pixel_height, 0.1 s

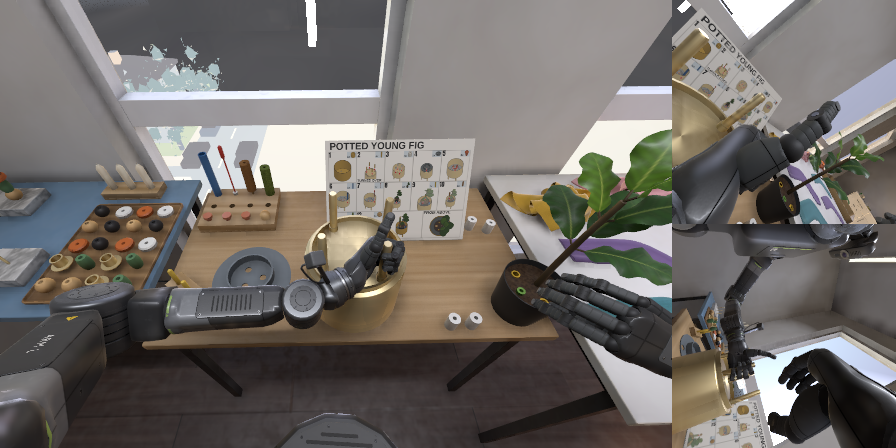R 313 384 189, -48 42 77, -76 -64 -11, 39, tips 14 20 124, 21 74 125, 4 74 126, -12 74 121, -28 76 109. L 148 421 302, 99 -5 -11, -11 -4 -99, 0, tips 112 -48 60, 21 -40 60, 6 -39 64, -8 -36 62, -27 -41 73. Base. Head 3 46. Camera 684, 0 74 68, 100 0 0

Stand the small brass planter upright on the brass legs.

R550305300500500500501t500500500i499500500m500500500r500500500l500499500 L415246282492500495500t500499501i502496502m499497501r500500500l500500499 B500500500
